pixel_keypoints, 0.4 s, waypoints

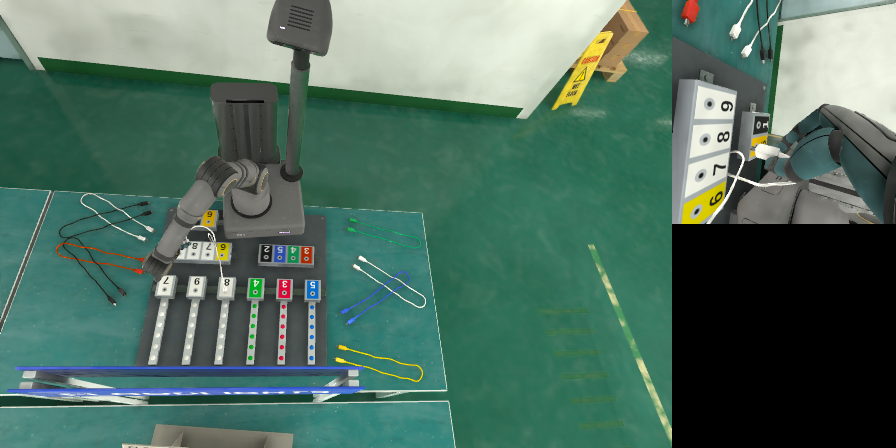R -502 57 1277, 38 8 92, -59 -75 31, 2, tips 14 29 104, 13 50 105, 6 37 53. Base. Camera 1366, 15 -46 -88

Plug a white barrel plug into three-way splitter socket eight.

R324529529354533526352528524t501508498i501493498m500500500
